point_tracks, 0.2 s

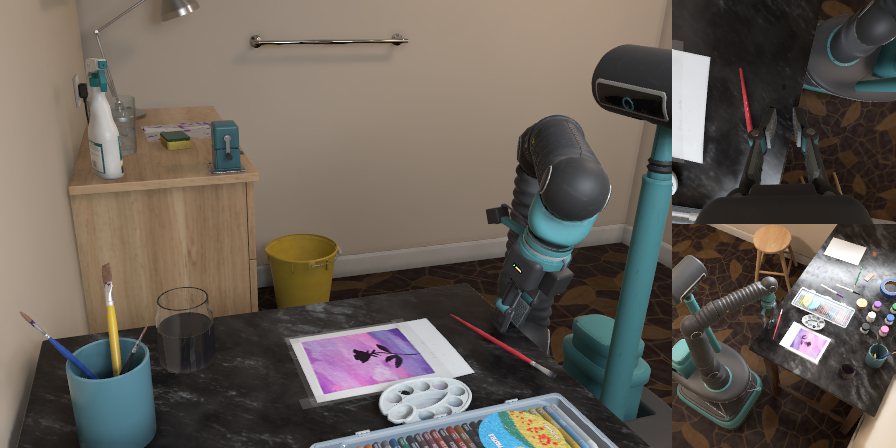R 251 135 905, -17 77 62, 86 -19 48, 23. Camera 465, 1 -93 -36
0: (539.0, 255.6, 0.831)
1: (497.0, 320.2, 0.895)
2: (518.6, 312.4, 0.915)

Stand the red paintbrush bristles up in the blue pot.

0: (540.5, 248.2, 0.824)
1: (498.5, 314.2, 0.887)
2: (520.1, 306.2, 0.908)
